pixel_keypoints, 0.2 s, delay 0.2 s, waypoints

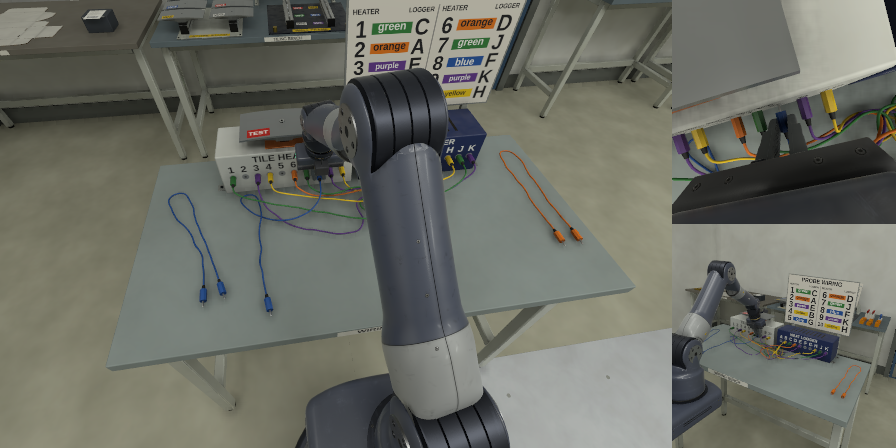R -45 -130 866, -6 34 94, 99 -11 10, 13. Base. Head -9 50. Camera 648, 1 -64 -77

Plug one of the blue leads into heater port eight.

R482384508478422508485421507 B500500500
